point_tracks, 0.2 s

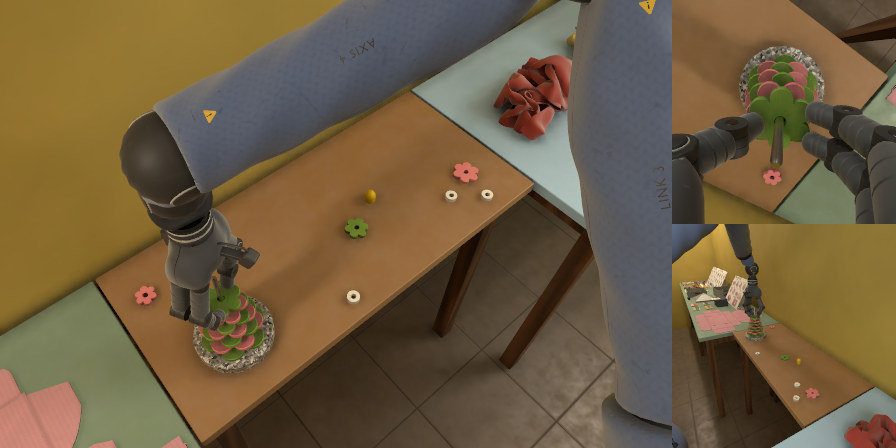R -180 107 821, 1 57 82, -36 77 -53, 35, tips 0 -29 176, 15 28 178, -15 28 178. Base. Camera 893, 0 -58 -82
0: (199.8, 251.6, 0.723)
1: (224.9, 278.8, 0.836)
2: (207.9, 308.7, 0.807)
3: (0.000, -0.029, 0.176)
4: (0.015, 0.028, 0.178)
5: (-0.015, 0.028, 0.178)
base: (0.000, 0.000, 0.000)

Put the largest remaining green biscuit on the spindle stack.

0: (200.0, 252.1, 0.724)
1: (225.9, 277.7, 0.838)
2: (207.3, 310.6, 0.806)
3: (0.000, -0.035, 0.176)
4: (0.015, 0.035, 0.178)
5: (-0.015, 0.035, 0.178)
